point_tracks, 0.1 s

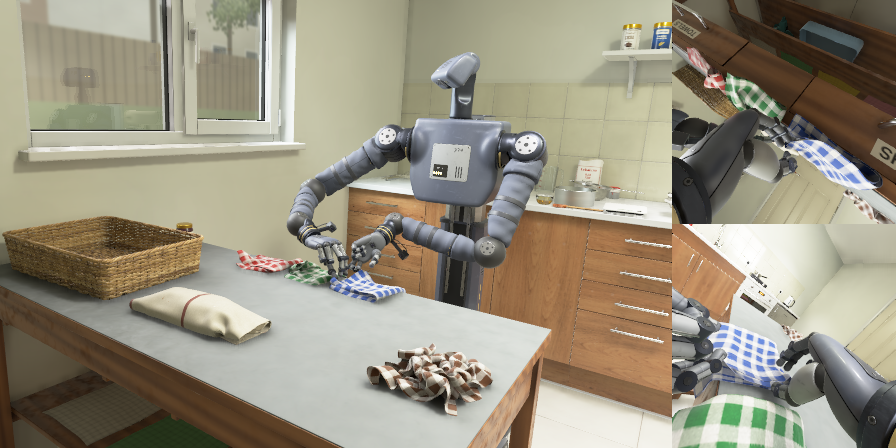R 7 138 1414, 28 92 -27, 50 -38 -77, 25, tips 15 27 125, 23 66 125, 6 67 125, -10 40 66, -21 39 59. L 87 126 1495, -10 36 -93, 87 -42 -26, 24, tips 15 -27 124, 24 -67 125, 6 -66 125, -10 -41 66, -21 -39 60. Base. Camera 463, 4 -98 -21
0: (325.5, 232.9, 1.446)
1: (333.5, 275.3, 1.431)
2: (341.7, 270.3, 1.397)
3: (0.015, 0.027, 0.125)
4: (0.023, 0.066, 0.125)
5: (0.006, 0.067, 0.125)
6: (-0.010, 0.040, 0.066)
7: (-0.021, 0.039, 0.059)
10: (366.4, 249.2, 1.606)
11: (371.4, 263.0, 1.489)
12: (358.1, 268.9, 1.501)
13: (0.015, -0.027, 0.124)
14: (0.024, -0.067, 0.125)
15: (0.006, -0.066, 0.125)
16: (-0.010, -0.041, 0.066)
17: (-0.021, -0.039, 0.060)
base: (0.000, 0.000, 0.000)

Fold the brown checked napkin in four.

0: (322.9, 229.2, 1.451)
1: (330.4, 271.5, 1.438)
2: (338.4, 266.8, 1.403)
10: (368.8, 247.3, 1.615)
11: (373.7, 261.9, 1.499)
12: (360.1, 267.3, 1.510)
14: (0.023, -0.066, 0.125)
15: (0.007, -0.066, 0.125)
17: (-0.021, -0.039, 0.059)
